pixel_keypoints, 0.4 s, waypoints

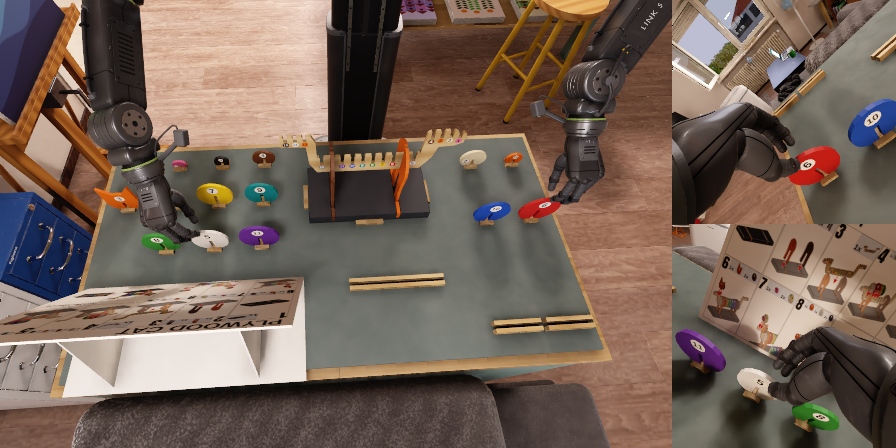R -268 4 673, 28 40 87, 7 90 -43, 15, tips 13 26 105, 20 54 106, 5 53 106, -8 34 55, -18 33 50. L 429 -62 706, 0 56 83, -6 -83 56, 15, tips 13 -25 105, 20 -53 105, 6 -53 105, -8 -33 55, -18 -33 50. Base. Camera 710, 1 -46 -89

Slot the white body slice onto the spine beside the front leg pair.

R314466523360498517358519521t500501500i499498500m500498500r500500499l500500500 L753383500712439502721464497t500500500r500500499l501500499 B500500500
